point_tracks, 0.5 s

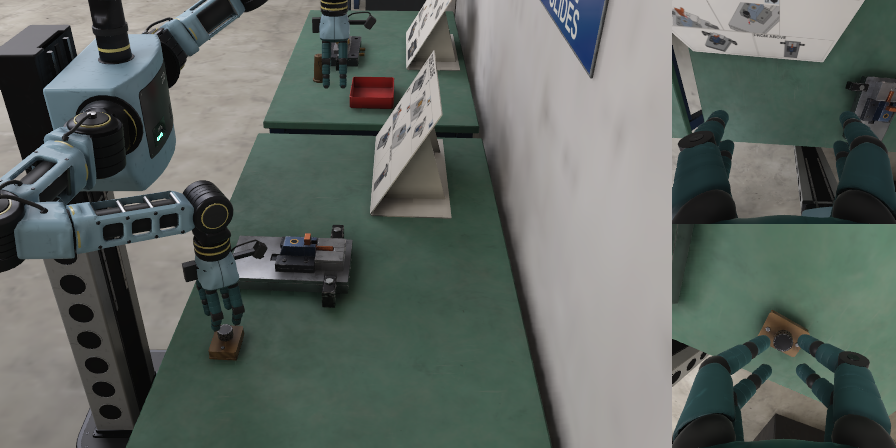R -201 157 1162, 1 84 55, 43 49 -76, 28, tips 18 -22 131, 19 22 132, -19 22 131, -19 -22 131. L -2 -349 1509, 1 84 55, -2 55 -83, 112, tips 19 66 131, 19 -66 131, -19 -66 131, -19 66 131. Base. Camera 847, -1 -84 -55
0: (213.2, 257.2, 1.096)
1: (217.0, 304.4, 1.180)
2: (225.1, 320.4, 1.144)
3: (0.018, -0.022, 0.131)
4: (0.019, 0.022, 0.132)
5: (-0.019, 0.022, 0.131)
6: (-0.019, -0.022, 0.131)
10: (333.5, 18.0, 1.443)
11: (333.7, 81.4, 1.454)
12: (334.7, 60.8, 1.564)
13: (0.019, 0.066, 0.131)
14: (0.019, -0.066, 0.131)
15: (-0.019, -0.066, 0.131)
16: (-0.019, 0.066, 0.131)
base: (0.000, 0.000, 0.000)

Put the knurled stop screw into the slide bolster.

0: (215.5, 275.0, 1.116)
1: (220.3, 322.6, 1.194)
2: (225.8, 333.8, 1.169)
3: (0.019, -0.013, 0.129)
4: (0.019, 0.010, 0.128)
5: (-0.019, 0.009, 0.128)
6: (-0.019, -0.011, 0.128)
10: (333.6, 18.0, 1.443)
11: (333.7, 81.4, 1.454)
12: (334.7, 60.9, 1.564)
